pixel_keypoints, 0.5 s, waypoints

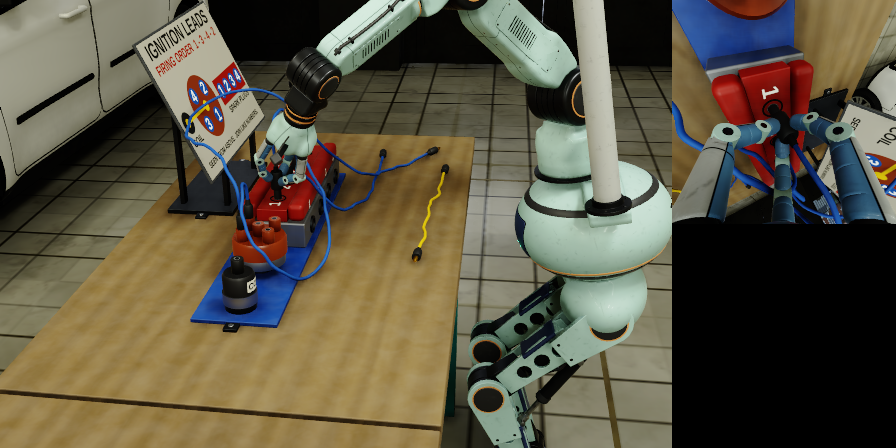R -111 -94 1730, -29 66 70, -63 -68 38, 18, tips 0 -14 144, 16 7 146, -18 8 147. Base. Camera 770, -3 -91 -42

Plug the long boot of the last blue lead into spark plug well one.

R458368503449445503435423504t500524485i464482471m537481470 B500500500
